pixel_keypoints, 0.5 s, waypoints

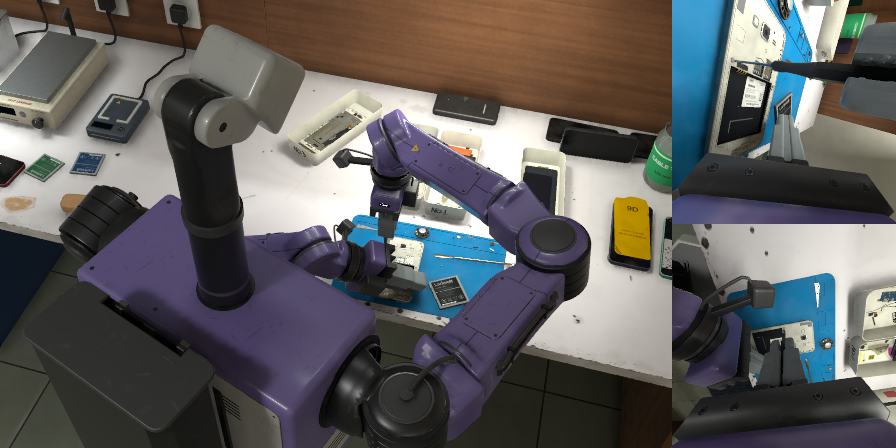R 90 6 1421, 0 66 75, 25 -72 64, 7. L 144 100 1422, 88 26 40, 47 -54 -69, 0. Base. Camera 1165, 0 -66 -75

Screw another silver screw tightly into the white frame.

R553435502543508507555504497 L521559500 B500500500
